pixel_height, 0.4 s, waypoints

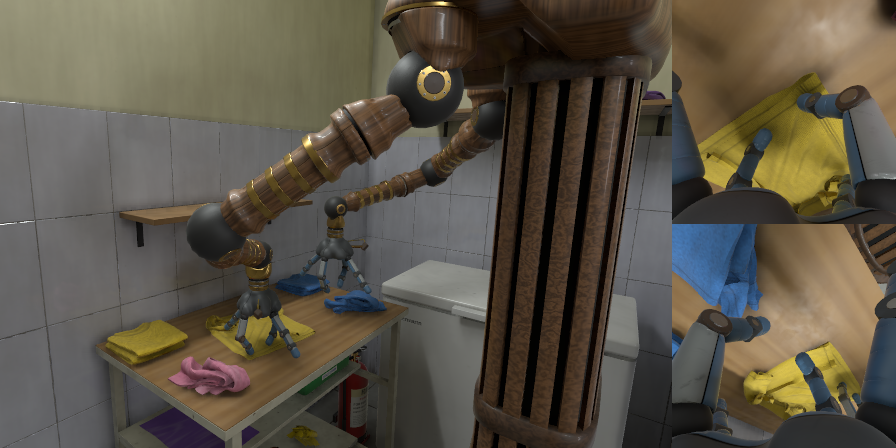R 4 463 1353, 0 100 0, -59 0 -81, 55, tips 0 -37 179, 143 0 160, 0 37 179, -146 0 157. L -217 573 1111, 0 100 0, -58 0 -81, 54, tips 0 36 178, 146 0 157, 0 -37 179, -146 0 158. Base. Camera 592, 0 17 98, 100 -3 0

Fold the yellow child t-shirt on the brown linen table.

R333285129501500501501t500500500i503500497m500500500r500500500 L255346017500501500501t500501501i499500500m500501500r499500499 B500500500
